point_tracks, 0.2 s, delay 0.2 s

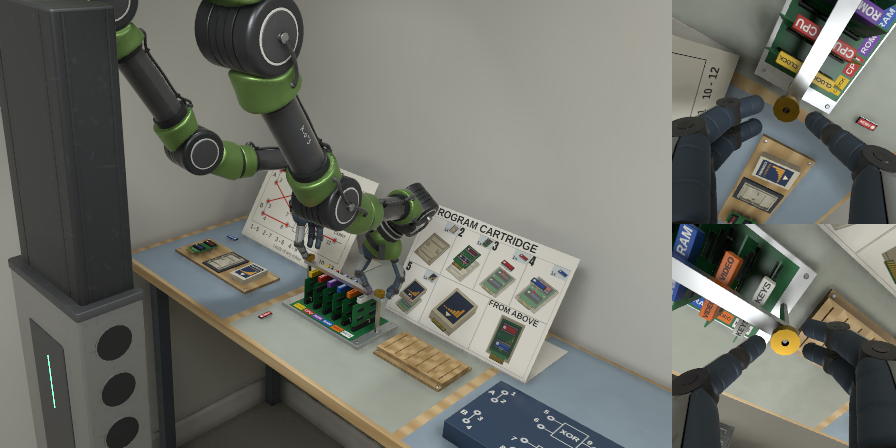R 103 155 1691, -3 91 41, 99 7 -8, 31, tips 0 -25 145, 12 24 146, -12 23 147. L -69 61 1841, 7 88 47, -39 46 -80, 36, tips 0 27 145, 12 -25 146, -12 -26 147. Base. Camera 1754, 5 -91 -41
0: (381.6, 242.9, 1.642)
1: (367.7, 287.7, 1.693)
2: (389.4, 289.5, 1.689)
3: (0.000, -0.025, 0.145)
4: (0.012, 0.024, 0.146)
5: (-0.012, 0.023, 0.147)
10: (304.2, 205.4, 1.784)
11: (303.8, 252.3, 1.819)
12: (312.9, 241.6, 1.863)
13: (0.000, 0.027, 0.145)
14: (0.012, -0.025, 0.146)
15: (-0.012, -0.026, 0.147)
base: (0.000, 0.000, 0.000)

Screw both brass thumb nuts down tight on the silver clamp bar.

0: (382.3, 244.5, 1.642)
1: (370.3, 292.9, 1.678)
2: (387.4, 287.2, 1.706)
5: (-0.012, 0.023, 0.146)
10: (264.8, 195.7, 1.734)
11: (285.8, 236.0, 1.790)
12: (283.9, 221.7, 1.832)
13: (0.000, 0.027, 0.146)
14: (0.012, -0.026, 0.146)
